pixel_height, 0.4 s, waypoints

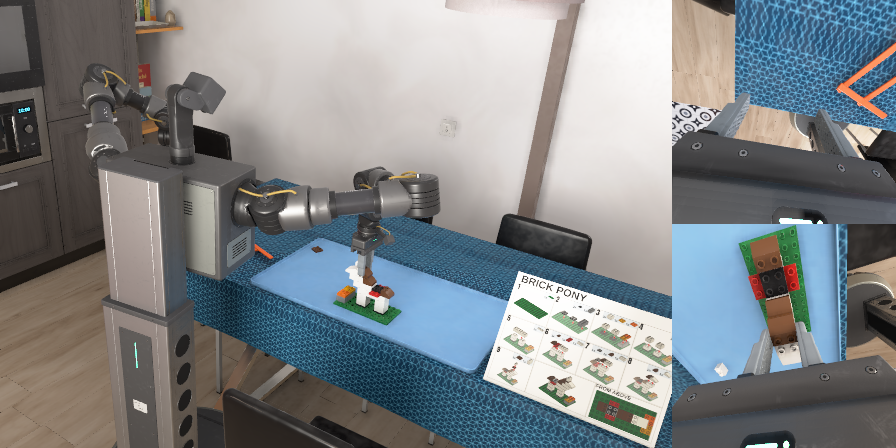R 147 890 1652, 0 100 0, -56 0 -83, 30. L -527 838 2053, 0 100 0, 83 0 -55, 85. Base. Camera 1025, 3 41 91, 100 -7 0

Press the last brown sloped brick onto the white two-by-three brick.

R364270129500500500490 L172191188 B500500500
